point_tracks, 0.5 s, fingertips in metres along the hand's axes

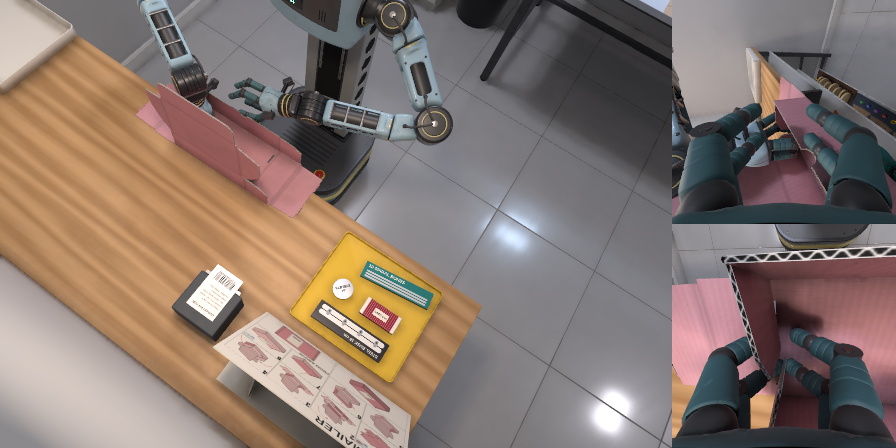R -385 -279 1377, -16 28 95, 81 58 -3, 14, tips 19 -17 132, 19 14 129, -19 7 127, -19 -7 128. L -257 -338 1335, -90 -21 39, 25 49 83, 45, tips 19 31 131, 19 -31 131, -19 -30 131, -19 31 131. Base. Camera 1215, 10 -38 -92
0: (192.8, 101.3, 1.264)
1: (192.6, 119.8, 1.378)
2: (202.5, 126.9, 1.377)
3 thumb: (0.019, -0.017, 0.132)
4 index: (0.019, 0.014, 0.129)
5 middle: (-0.019, 0.007, 0.127)
6 ring: (-0.019, -0.007, 0.128)
10: (277.8, 103.4, 1.288)
11: (245.1, 106.7, 1.362)
12: (235.2, 89.8, 1.308)
13 thumb: (0.019, 0.031, 0.131)
14 index: (0.019, -0.031, 0.131)
15 middle: (-0.019, -0.030, 0.131)
16 ring: (-0.019, 0.031, 0.131)
base: (0.000, 0.000, 0.000)

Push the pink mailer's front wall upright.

0: (192.7, 103.3, 1.272)
1: (194.3, 122.8, 1.385)
2: (200.0, 127.0, 1.385)
3 thumb: (0.018, 0.018, 0.116)
4 index: (0.019, 0.024, 0.133)
5 middle: (-0.019, -0.005, 0.121)
6 ring: (-0.019, 0.006, 0.121)
10: (277.2, 103.7, 1.288)
11: (244.5, 106.8, 1.362)
12: (234.6, 90.1, 1.308)
13 thumb: (0.019, 0.030, 0.132)
16 ring: (-0.019, 0.028, 0.130)
